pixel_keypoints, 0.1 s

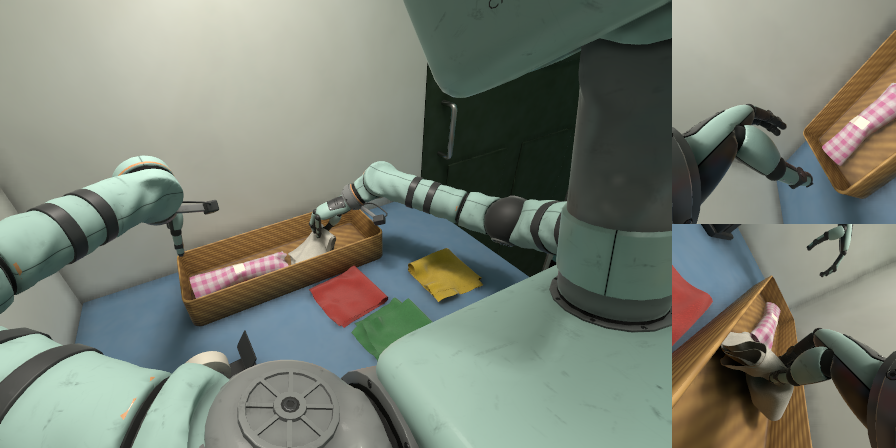R -40 21 889, -29 66 70, -93 -4 -35, 0, tips 13 32 106, 19 43 106, 7 42 106. L -302 23 670, -7 76 65, 43 61 -66, 68, tips 13 1 105, 18 -80 105, 3 -80 105. Base. Camera 1370, -8 -83 -56

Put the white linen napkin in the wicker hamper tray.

R498463506492513508481513506t502527489i496484492m497491495 L326439500345542497339494503t500500500i500500500m500500501 B500500500
